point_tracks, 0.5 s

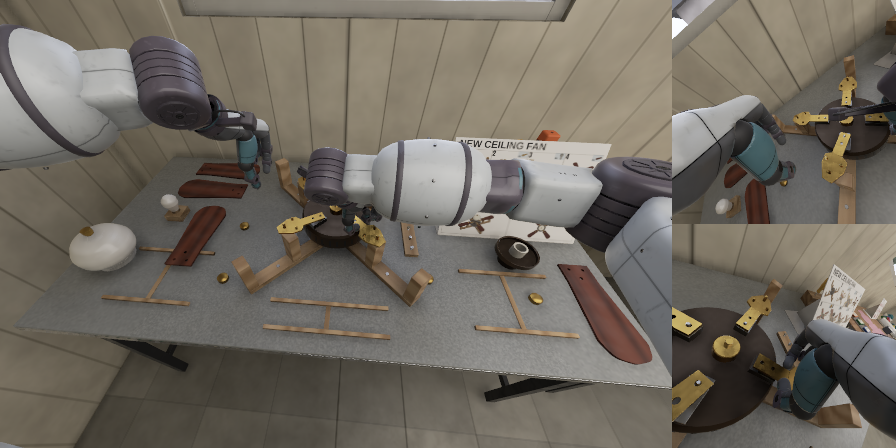R 74 8 654, 3 70 71, 80 -45 40, 10, tips 24 36 134, 27 75 136, 9 56 80. L -175 -117 559, 0 66 75, -20 73 -65, 20, tips 22 -30 153, 23 -86 155, 8 -54 93. Base. Camera 615, 0 -67 -75
0: (364.5, 190.9, 0.568)
1: (358.0, 228.4, 0.648)
2: (366.2, 223.5, 0.660)
3: (0.024, 0.036, 0.134)
4: (0.027, 0.075, 0.136)
5: (0.009, 0.056, 0.080)
10: (245.6, 122.2, 0.470)
11: (256.2, 177.8, 0.546)
12: (263.1, 167.6, 0.572)
13: (0.022, -0.030, 0.153)
14: (0.023, -0.086, 0.155)
15: (0.008, -0.054, 0.093)
base: (0.000, 0.000, 0.000)

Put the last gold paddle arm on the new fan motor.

0: (364.3, 192.6, 0.571)
1: (359.1, 229.0, 0.653)
2: (364.6, 225.7, 0.661)
3: (0.026, 0.051, 0.127)
4: (0.029, 0.062, 0.128)
10: (245.6, 122.4, 0.470)
11: (256.2, 178.0, 0.547)
12: (263.1, 167.8, 0.573)
